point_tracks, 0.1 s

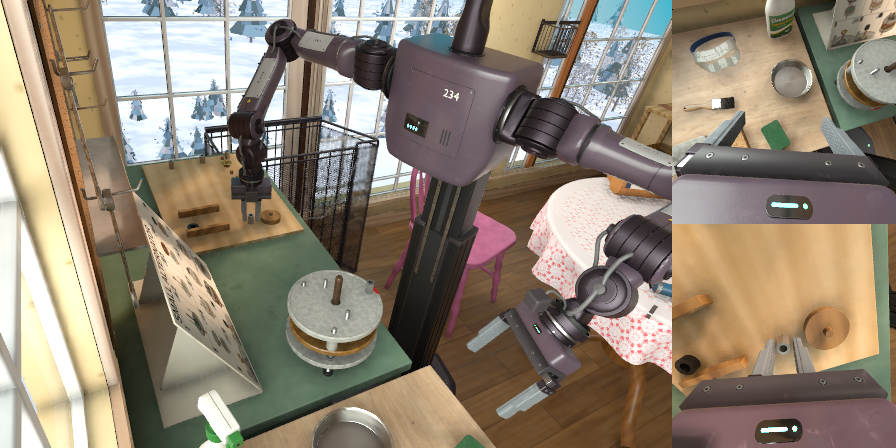R -251 -23 1381, -11 81 57, 97 -2 23, 26. L 238 233 722, -64 67 37, -13 -58 81, 110. Base. Camera 836, 11 -81 -57
0: (250.4, 180.1, 1.312)
1: (242.0, 215.4, 1.376)
2: (257.8, 215.1, 1.386)
10: (553.2, 328.7, 0.677)
11: (473.9, 341.1, 0.774)
12: (507.5, 412.2, 0.670)
base: (0.000, 0.000, 0.000)

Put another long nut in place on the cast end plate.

0: (250.4, 180.0, 1.312)
1: (246.5, 215.3, 1.379)
2: (253.4, 215.2, 1.383)
10: (553.2, 328.8, 0.677)
11: (473.9, 341.2, 0.774)
12: (507.5, 412.3, 0.670)
